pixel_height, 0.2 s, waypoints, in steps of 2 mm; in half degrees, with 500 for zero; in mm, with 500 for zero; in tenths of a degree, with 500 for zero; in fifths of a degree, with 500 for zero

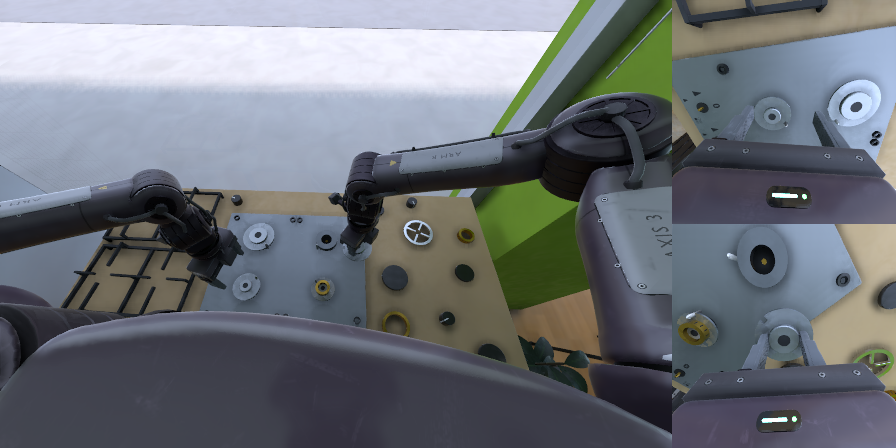R 63 599 297, 1 100 -1, 61 0 79, 44. L -278 577 220, 0 100 0, 26 0 97, 86. Base. Head 10 58. Camera 1532, 0 85 53, 100 0 0

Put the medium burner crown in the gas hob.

R341238466501456501495 L229267478500500500500 B500500500 E500500
